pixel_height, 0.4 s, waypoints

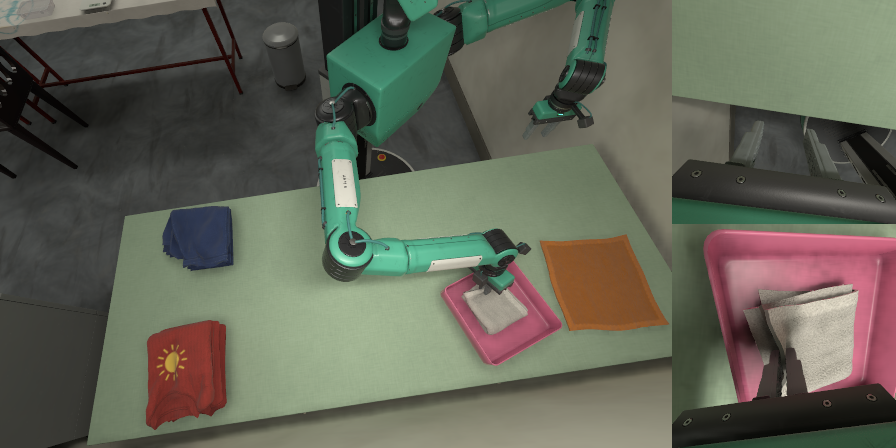R 379 904 182, 18 94 -28, 51 -33 -80, 7. L 577 783 638, 0 100 0, -99 0 -12, 49. Base. Camera 947, -6 91 40, 100 6 0

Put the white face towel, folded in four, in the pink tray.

R484288042500500500524 L535133164 B500500500
